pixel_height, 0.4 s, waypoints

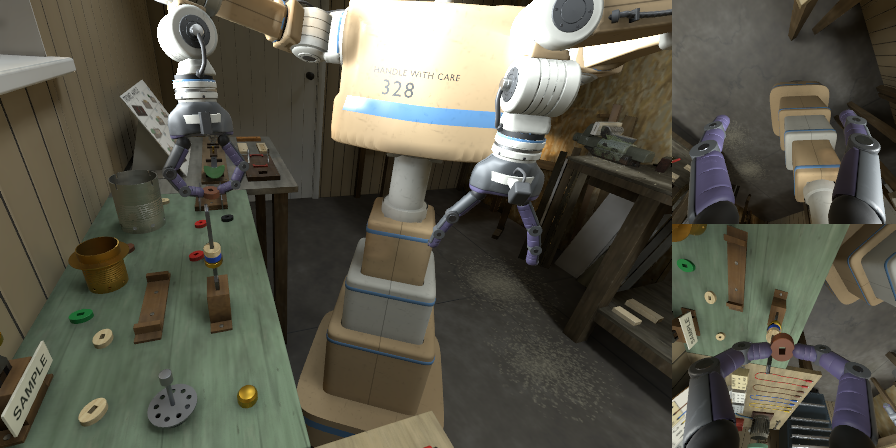R -186 239 503, 10 98 -16, 85 -1 52, 21, tips 0 -21 129, 0 17 130. L 251 264 438, 0 100 0, -97 0 23, 126, tips 0 75 146, 0 -74 147. Base. Camera 454, 4 48 88, 100 -8 0

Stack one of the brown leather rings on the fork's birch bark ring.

R207197234500524500485t500505497i500491496 L482247189500500500500 B500500500
